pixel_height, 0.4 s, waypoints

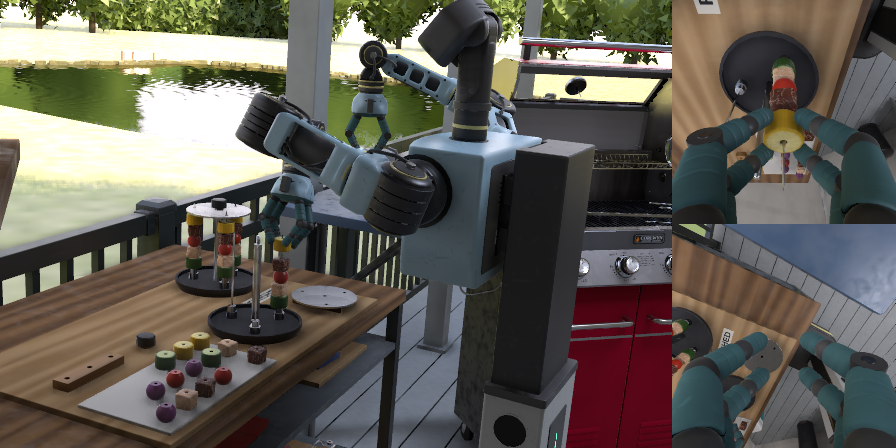R 92 300 1993, 0 100 0, 100 0 -2, 27, tips 19 -22 131, 19 22 131, -19 22 131, -19 -22 131. L -81 445 1663, -15 94 -31, 90 0 -43, 17, tips 19 16 130, 19 -17 131, -19 -17 131, -19 17 131. Base. Camera 639, 1 24 97, 100 -6 0

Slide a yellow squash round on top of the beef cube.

R366148338500500500501t500500500i500500500m500500500r500500500 L282246177500500500507t500503500i500497500m500497500r500503500 B500500500
